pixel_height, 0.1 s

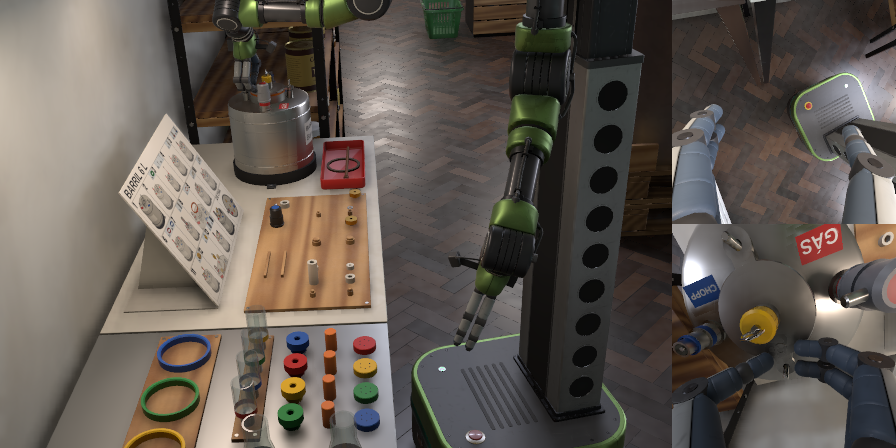R -260 636 1973, 2 100 5, -25 5 -97, 19, tips 0 -19 129, 12 18 131, -12 17 130. L 207 856 1219, -26 94 22, 36 -12 93, 126, tips 0 75 145, 12 -74 147, -12 -74 147. Base. Camera 868, -3 47 88, 100 6 0

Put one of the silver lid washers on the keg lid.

R250088229500500500501t500500500i500499500m500500500 L473313012 B500500500
